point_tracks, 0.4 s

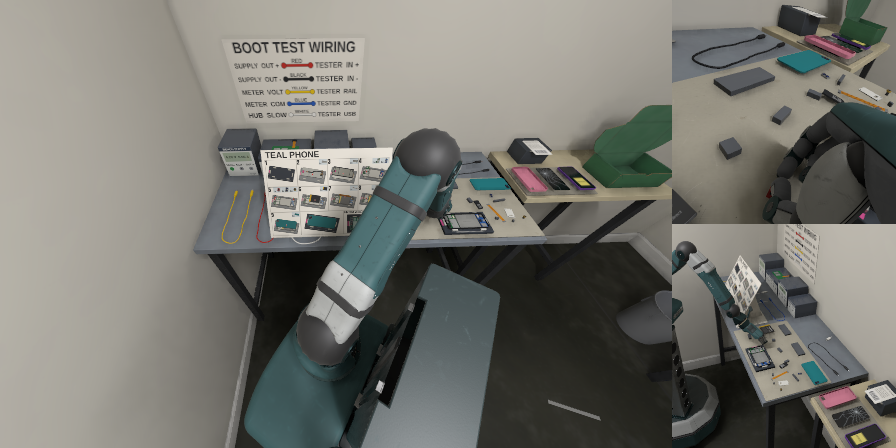R 364 -48 921, -13 25 96, 94 -27 20, 0, tips 17 38 106, 19 54 108, 6 44 70. Base. Head -59 50. Camera 1540, 0 -64 -77
0: (446.9, 200.1, 0.806)
1: (426.6, 211.4, 0.919)
2: (431.1, 210.1, 0.923)
3: (0.017, 0.038, 0.106)
4: (0.019, 0.054, 0.108)
5: (0.006, 0.044, 0.070)
base: (0.000, 0.000, 0.000)
head: (-1.035, 0.874)

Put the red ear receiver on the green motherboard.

0: (446.8, 198.1, 0.807)
1: (425.4, 211.6, 0.917)
2: (432.5, 209.1, 0.925)
3: (0.017, 0.028, 0.107)
4: (0.017, 0.066, 0.108)
5: (0.006, 0.044, 0.073)
head: (-1.033, 0.875)
